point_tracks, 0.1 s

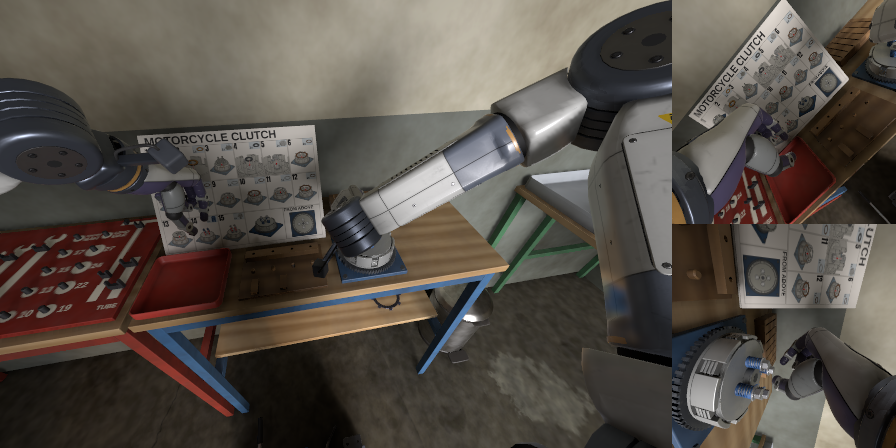R 66 -15 566, 58 15 80, -60 -58 55, 10, tips 15 29 124, 15 65 125, 6 43 74, -10 40 66, -21 39 60. L -252 -4 426, 0 76 66, -9 65 -75, 11, tips 15 -28 124, 15 -66 126, 7 -43 74, -10 -40 66, -22 -39 59. Base. Camera 1308, 0 -76 -65
0: (333.2, 206.4, 0.470)
1: (366.5, 220.4, 0.558)
2: (358.4, 213.5, 0.574)
3: (0.015, 0.029, 0.124)
4: (0.015, 0.065, 0.125)
5: (0.006, 0.043, 0.074)
6: (-0.010, 0.040, 0.066)
7: (-0.021, 0.039, 0.060)
10: (165.1, 159.1, 0.347)
11: (191.8, 226.4, 0.414)
12: (200.9, 215.3, 0.438)
13: (0.015, -0.028, 0.124)
14: (0.015, -0.066, 0.126)
15: (0.007, -0.043, 0.074)
16: (-0.010, -0.040, 0.066)
17: (-0.022, -0.039, 0.059)
base: (0.000, 0.000, 0.000)

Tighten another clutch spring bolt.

0: (339.7, 210.0, 0.473)
1: (368.7, 221.1, 0.568)
2: (359.7, 214.8, 0.582)
4: (0.015, 0.064, 0.125)
10: (165.0, 159.2, 0.347)
11: (191.6, 226.5, 0.414)
12: (200.8, 215.3, 0.438)
17: (-0.021, -0.039, 0.060)
